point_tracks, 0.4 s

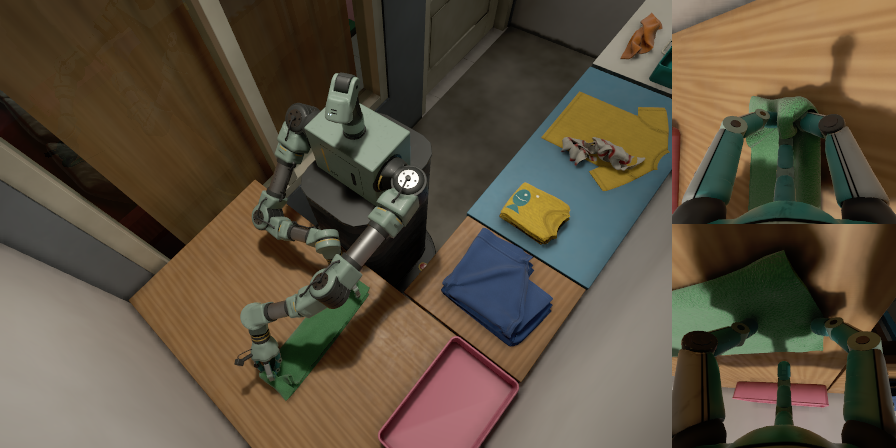R 52 228 1459, 34 72 60, 94 -28 -20, 68, tips 0 -42 147, 37 21 147, -36 21 147. L -213 498 1350, 15 91 38, -93 0 36, 2, tips 0 11 147, 5 -8 142, -8 -2 146. Base. Camera 2204, -16 -45 -88
0: (338.3, 264.8, 1.387)
1: (337.9, 290.2, 1.468)
2: (361.3, 284.2, 1.451)
3: (0.000, -0.042, 0.147)
4: (0.037, 0.021, 0.147)
5: (-0.036, 0.021, 0.147)
10: (262.5, 345.1, 1.305)
11: (267.3, 373.9, 1.355)
12: (273.3, 374.8, 1.346)
13: (0.000, 0.011, 0.147)
14: (0.005, -0.008, 0.142)
15: (-0.008, -0.002, 0.146)
base: (0.000, 0.000, 0.000)

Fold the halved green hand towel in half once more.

0: (338.1, 264.7, 1.386)
1: (336.8, 290.3, 1.467)
2: (362.0, 283.8, 1.449)
3: (0.000, -0.045, 0.147)
4: (0.040, 0.023, 0.146)
5: (-0.039, 0.023, 0.147)
10: (262.0, 345.2, 1.304)
11: (265.2, 373.8, 1.356)
12: (274.5, 375.2, 1.343)
13: (0.000, -0.006, 0.135)
14: (-0.006, 0.003, 0.132)
15: (0.015, 0.008, 0.128)
